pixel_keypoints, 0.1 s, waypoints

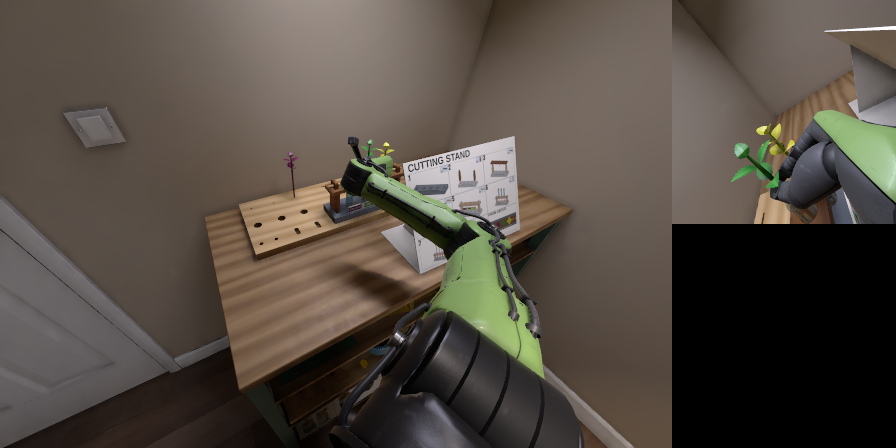R 107 -194 763, -23 -31 92, 97 -12 20, 0, tips 15 36 125, 17 52 126, 7 44 69, -10 41 61. Base. Head -49 40. Camera 539, 0 -76 -64

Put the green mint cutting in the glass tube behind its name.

R548420519528415514536414517t501507498i500498499m500500500r500500500 B500500500 E501500
